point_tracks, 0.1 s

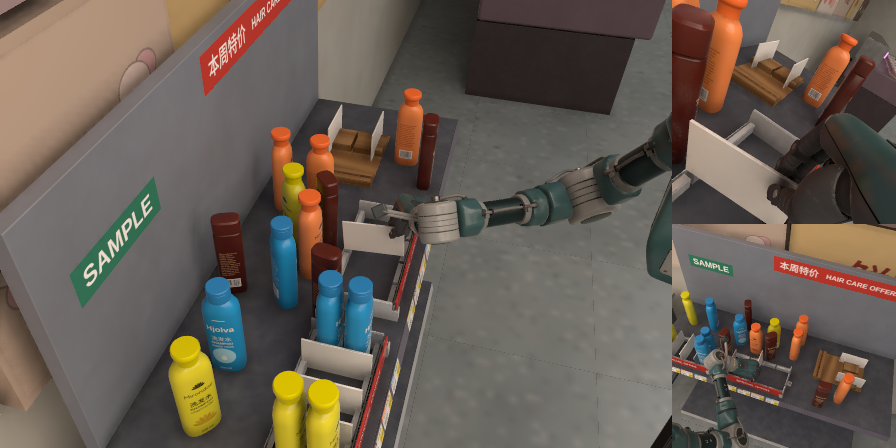R 122 16 1308, -26 55 80, 5 -82 58, 0, tips 17 42 123, 20 55 126, 4 52 125, -12 49 121, -28 50 109. Base. Camera 975, 1 -76 -65
0: (413.2, 197.5, 1.212)
1: (393.0, 234.5, 1.302)
2: (392.9, 226.7, 1.314)
3: (0.017, 0.042, 0.123)
4: (0.020, 0.055, 0.126)
5: (0.004, 0.052, 0.125)
6: (-0.012, 0.049, 0.121)
7: (-0.028, 0.050, 0.109)
base: (0.000, 0.000, 0.000)

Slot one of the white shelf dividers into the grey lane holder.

0: (413.4, 198.7, 1.213)
1: (393.3, 235.5, 1.303)
2: (393.3, 227.7, 1.315)
3: (0.015, 0.071, 0.108)
4: (0.019, 0.031, 0.113)
5: (0.005, 0.043, 0.120)
6: (-0.012, 0.047, 0.120)
